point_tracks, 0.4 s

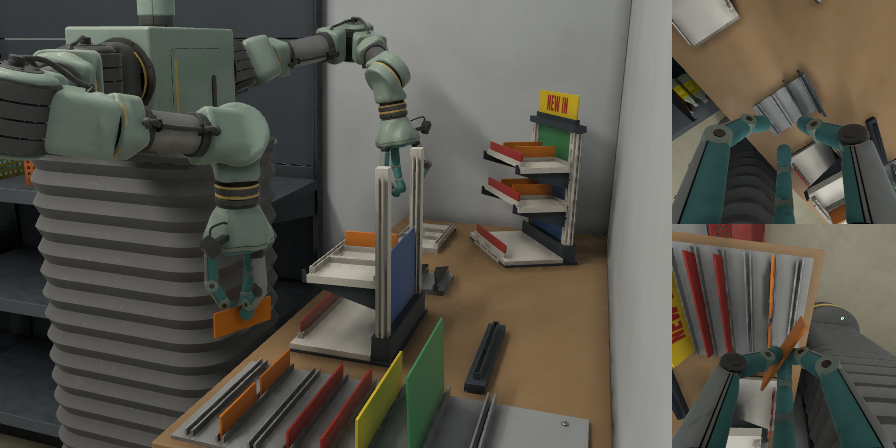R -132 117 963, -1 97 26, -71 -19 68, 0, tips 0 -10 146, 5 4 146, -6 4 145. L 148 -78 1480, 17 97 19, 92 -9 -39, 36, tips 0 26 146, 23 -13 146, -22 -13 147. Base. Camera 1260, 0 -97 -25
0: (237.3, 224.0, 0.931)
1: (244.5, 309.1, 0.956)
2: (235.6, 305.3, 0.970)
3: (0.000, -0.010, 0.146)
4: (0.005, 0.004, 0.146)
5: (-0.006, 0.004, 0.145)
10: (395.3, 130.7, 1.457)
11: (416.5, 184.9, 1.469)
12: (391.5, 187.7, 1.491)
13: (0.000, 0.026, 0.146)
14: (0.023, -0.013, 0.146)
15: (-0.022, -0.013, 0.147)
base: (0.000, 0.000, 0.000)

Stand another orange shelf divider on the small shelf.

0: (269.2, 197.7, 0.978)
1: (274.8, 282.3, 0.992)
2: (264.6, 273.1, 1.028)
3: (0.000, 0.011, 0.132)
4: (-0.020, -0.012, 0.123)
5: (0.020, -0.011, 0.123)
10: (395.3, 130.6, 1.458)
11: (416.6, 184.9, 1.469)
12: (391.5, 187.7, 1.491)
15: (-0.023, -0.013, 0.147)
